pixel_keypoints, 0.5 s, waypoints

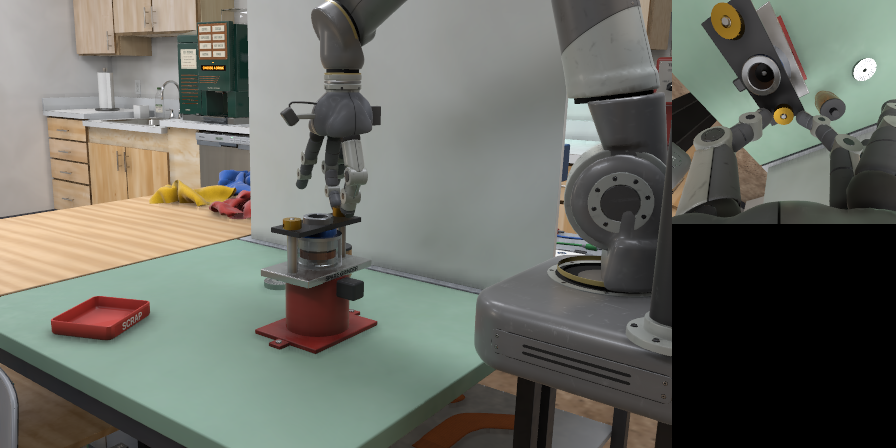R 9 -40 1129, -1 98 22, -35 -21 92, 33, tips 0 -29 176, 30 124 158, 0 27 178, -30 122 160. Camera 415, 1 -98 -22

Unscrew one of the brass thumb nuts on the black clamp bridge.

R505351499496463504512457495t500501500i500501500m500500500r500503498
